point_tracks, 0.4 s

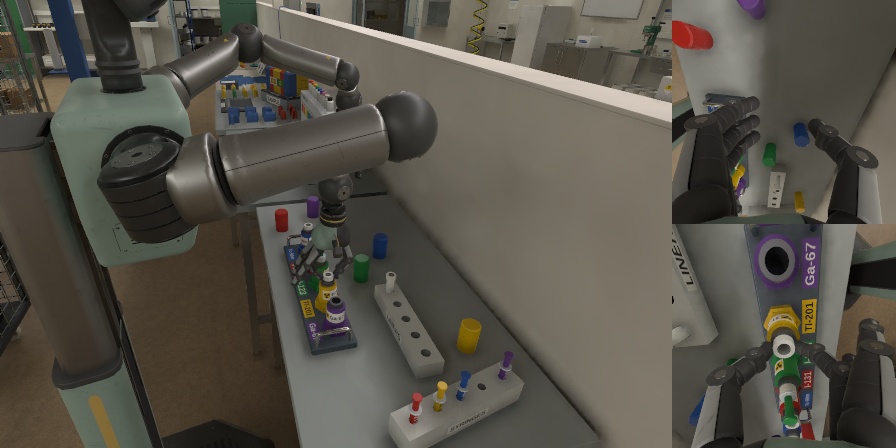R -19 122 1002, -8 87 48, -97 6 -25, 20, tips 0 -20 145, 23 87 141, 0 18 145, -23 79 145. L 34 -155 1291, -2 87 50, 96 -13 26, 56, tips 0 38 145, 23 -36 147, 0 -36 147, -23 -36 147. Base. Camera 721, 2 -87 -49
0: (330.6, 230.3, 0.944)
1: (335.1, 271.6, 1.007)
2: (319.3, 273.0, 0.997)
3: (0.000, -0.020, 0.145)
4: (0.023, 0.087, 0.141)
5: (0.000, 0.018, 0.145)
6: (-0.023, 0.079, 0.145)
10: (346.7, 137.5, 1.231)
11: (356.9, 173.1, 1.301)
12: (334.1, 175.5, 1.281)
13: (0.000, 0.038, 0.145)
14: (0.023, -0.036, 0.147)
15: (0.000, -0.036, 0.147)
16: (-0.023, -0.036, 0.147)
base: (0.000, 0.000, 0.000)

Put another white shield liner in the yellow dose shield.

0: (331.3, 227.6, 0.941)
1: (336.2, 269.1, 1.005)
2: (319.4, 270.6, 0.994)
5: (0.000, 0.019, 0.145)
10: (346.9, 137.6, 1.232)
11: (356.9, 173.2, 1.301)
12: (334.3, 175.5, 1.282)
13: (0.000, 0.037, 0.145)
14: (0.023, -0.037, 0.147)
